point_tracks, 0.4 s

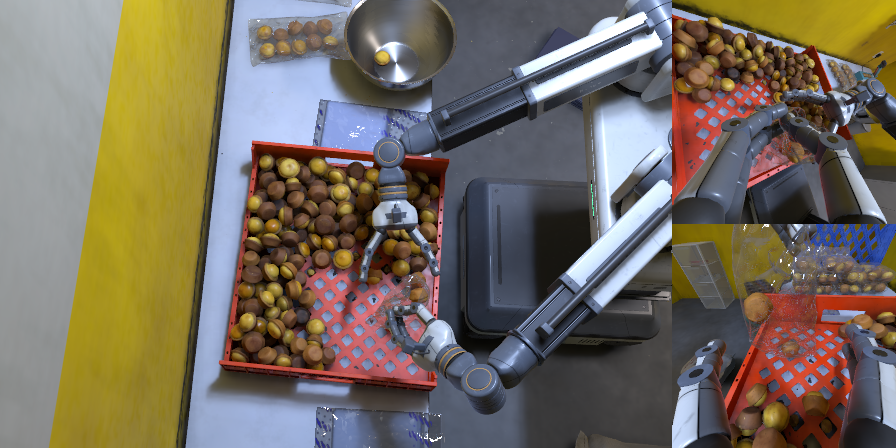R 129 99 1590, 8 100 -1, -100 8 -3, 126, tips 0 -75 145, 12 74 146, -12 75 146. L 117 171 1473, -53 -43 73, 40 -89 -23, 0, tips 0 3 146, 12 -4 148, -12 -4 148. Camera 1664, 1 -33 -94
0: (393.3, 213.0, 1.591)
1: (433.3, 268.6, 1.592)
2: (362.4, 274.2, 1.587)
3: (0.000, -0.075, 0.145)
4: (0.012, 0.074, 0.146)
5: (-0.012, 0.075, 0.146)
10: (436.3, 347.7, 1.385)
11: (399.0, 308.6, 1.470)
12: (394.7, 317.6, 1.475)
13: (0.000, 0.003, 0.146)
14: (0.012, -0.004, 0.148)
15: (-0.012, -0.004, 0.148)

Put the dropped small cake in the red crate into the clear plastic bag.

0: (384.6, 229.7, 1.593)
1: (431.8, 278.7, 1.599)
2: (363.0, 294.7, 1.587)
3: (0.000, -0.074, 0.146)
4: (0.012, 0.074, 0.147)
5: (-0.012, 0.074, 0.146)
10: (436.3, 347.8, 1.385)
11: (399.0, 308.7, 1.470)
12: (394.6, 317.7, 1.475)
13: (0.000, -0.007, 0.141)
14: (0.012, 0.006, 0.143)
15: (-0.012, 0.006, 0.143)
